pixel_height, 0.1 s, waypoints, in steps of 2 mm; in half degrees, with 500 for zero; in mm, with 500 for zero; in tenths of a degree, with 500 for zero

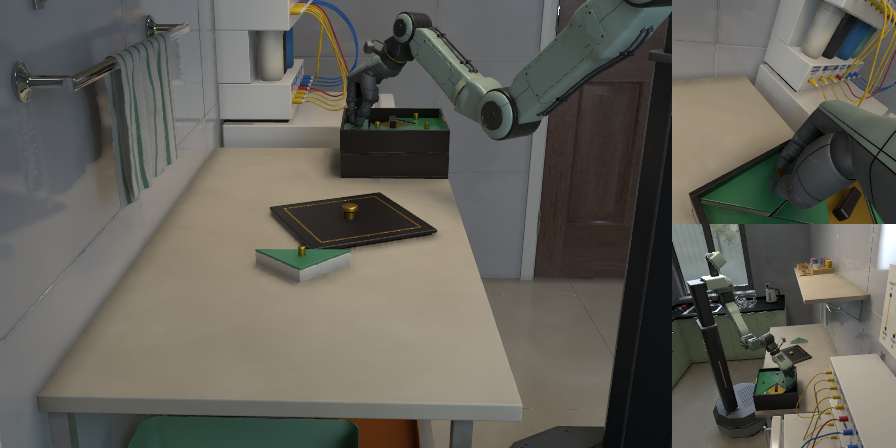R 49 411 1858, -20 98 -10, -48 -1 87, 1, tips 20 41 148, 22 68 151, 8 54 76, -13 52 67. Base. Camera 1332, 0 34 94, 100 0 0

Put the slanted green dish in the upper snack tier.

R356120457501499500499t501509497i501491497m500499500r500500500 B500500500
